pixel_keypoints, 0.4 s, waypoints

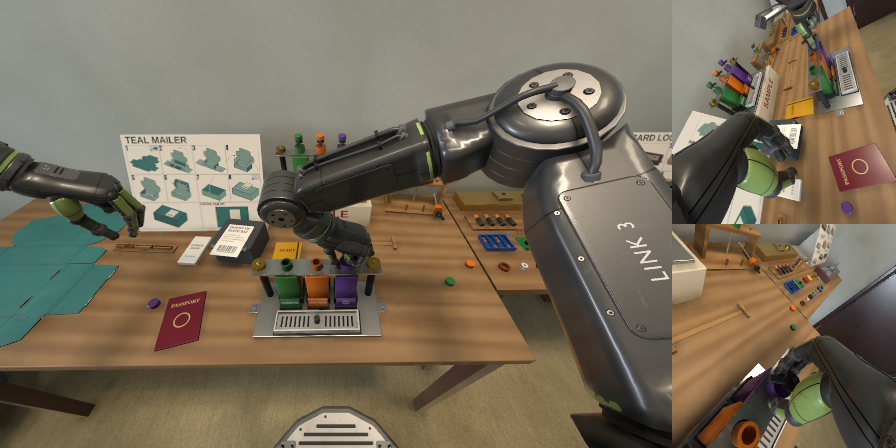R 23 80 482, 0 73 68, 96 -18 19, 26, tips 16 26 124, 25 66 126, 5 67 126, -10 42 56, -22 42 51. L -396 13 414, 0 73 68, -88 32 -34, 14, tips 15 -32 124, 23 -61 126, 7 -61 125, -10 -40 66, -21 -39 59. Base. Head 0 43. Camera 530, 0 -73 -68

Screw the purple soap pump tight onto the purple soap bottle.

R513467428499549415521526466t499492500i499510499m501509500r500498506l500499503 L233424499t500500500i500499500m500499499r500500500l500500500 B500500500 E500500
